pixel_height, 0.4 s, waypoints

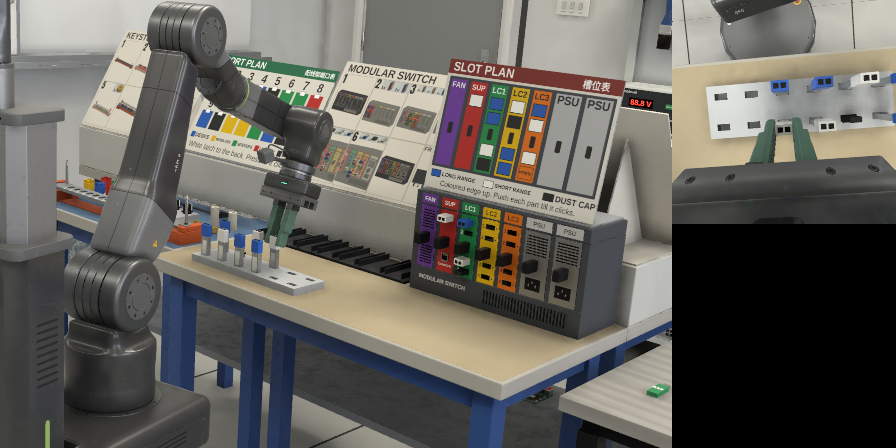R -82 504 1890, -23 94 -25, -74 0 67, 19. Base. Camera 574, 2 24 97, 100 -7 0

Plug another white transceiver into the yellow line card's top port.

R276227094500500499482 B500500500
